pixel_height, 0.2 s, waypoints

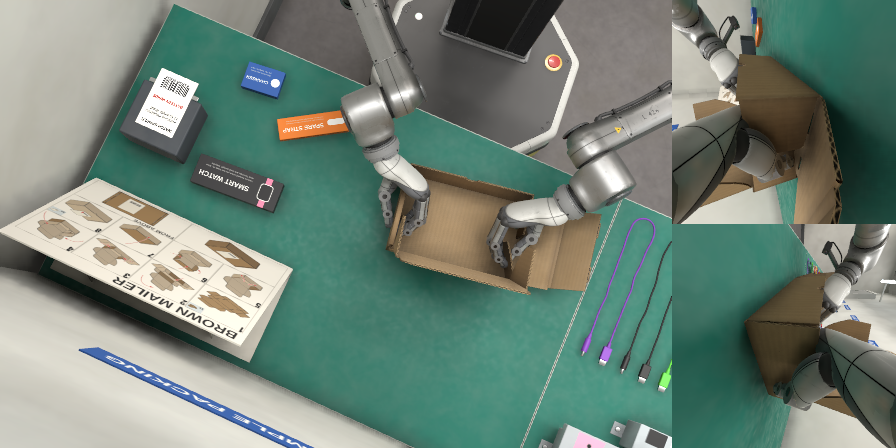R 104 1381 191, -23 62 -75, 96 3 -28, 4, tips 17 42 132, 25 61 133, 6 62 133, -11 63 132. L 313 1390 130, -21 62 -76, 96 -1 -27, 0, tips 18 -46 133, 23 -60 135, 6 -57 134, -12 -55 130. Base. Camera 1414, 0 99 14, 100 0 0

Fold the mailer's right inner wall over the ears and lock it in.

R395224024495502514496t504533483i497484493m500492497r500493498 L512256026499500501500t500501500i500499500m500499500r500499500 B500500500
